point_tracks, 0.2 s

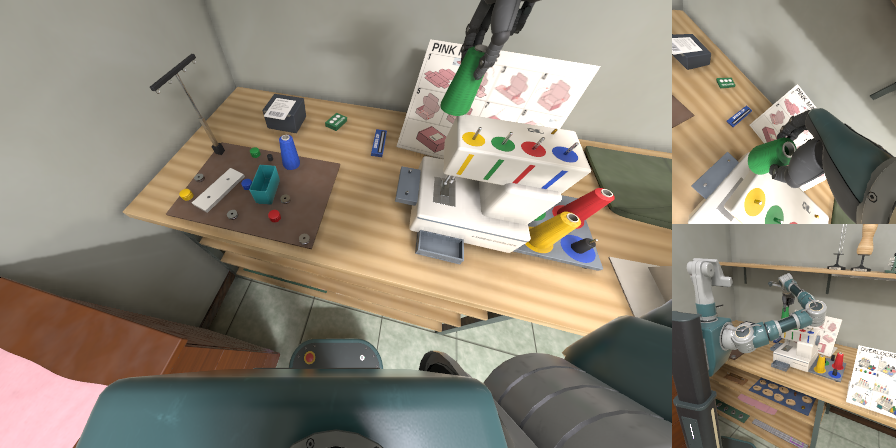R 243 -283 390, 1 51 86, 3 -86 51, 36, tips 15 19 124, 24 70 125, 6 70 125, -10 43 56, -22 42 51. Base. Head 0 59. Camera 542, 0 -52 -86
0: (524.5, -46.0, 0.287)
1: (479.4, 68.6, 0.376)
2: (470.2, 52.6, 0.404)
3: (0.015, 0.019, 0.124)
4: (0.024, 0.070, 0.125)
5: (0.006, 0.070, 0.125)
6: (-0.010, 0.043, 0.056)
7: (-0.022, 0.042, 0.051)
base: (0.000, 0.000, 0.000)
head: (-0.001, 1.027)

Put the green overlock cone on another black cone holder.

0: (576.5, -51.0, 0.278)
1: (516.9, 65.4, 0.370)
2: (505.8, 53.3, 0.391)
3: (0.016, 0.034, 0.122)
4: (0.023, 0.063, 0.124)
5: (0.006, 0.064, 0.123)
6: (-0.010, 0.044, 0.055)
7: (-0.021, 0.042, 0.051)
